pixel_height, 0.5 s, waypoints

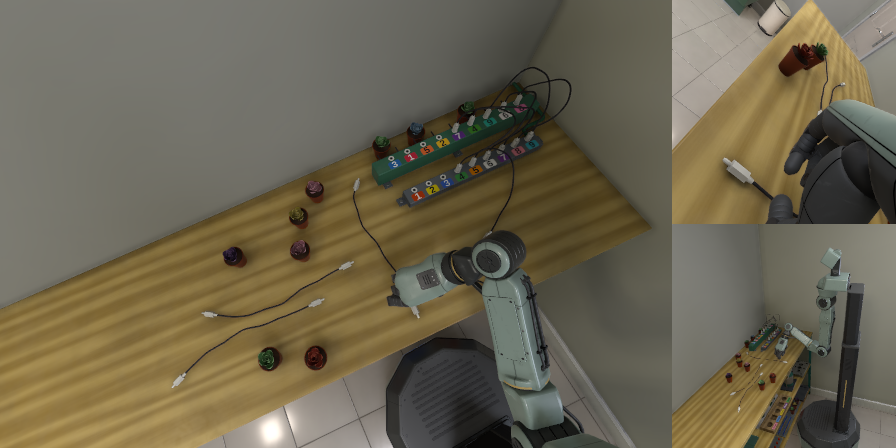R 96 797 143, -5 98 18, -95 1 -32, 13, tips 22 34 128, 23 80 130, 8 52 90, -14 49 80. Base. Camera 840, -10 92 37, 99 11 0

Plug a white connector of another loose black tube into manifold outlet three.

R411304012495497499501t500501500i500500500m500500500r500500500 B500500500
